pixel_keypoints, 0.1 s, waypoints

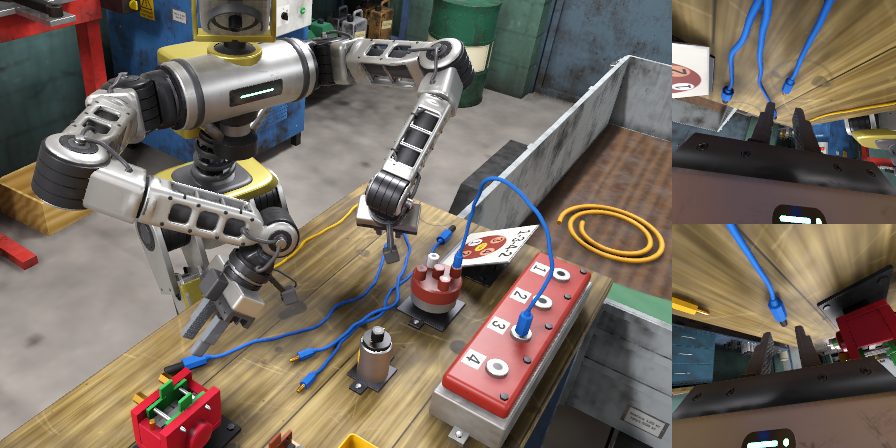R -214 175 980, -60 78 16, 47 51 -72, 31. L 103 12 1256, 9 29 95, -98 -16 14, 26. Base. Camera 767, 7 -83 -56

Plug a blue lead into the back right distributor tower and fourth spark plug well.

R408584506354657501365689502 L550485501540506502563513502 B499500500
